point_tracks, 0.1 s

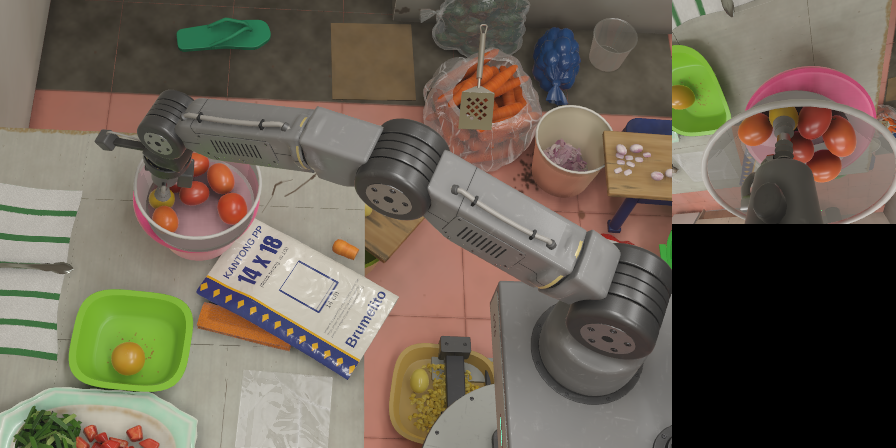R -265 -45 1715, -19 46 86, 1 -88 47, 0. Base. Camera 2426, 6 -47 -88
0: (166.4, 152.9, 1.611)
1: (161.0, 199.3, 1.710)
2: (162.1, 187.9, 1.719)
base: (0.000, 0.000, 0.000)

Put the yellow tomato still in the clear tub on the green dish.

0: (166.1, 152.3, 1.609)
1: (160.9, 198.7, 1.708)
2: (162.0, 187.4, 1.718)
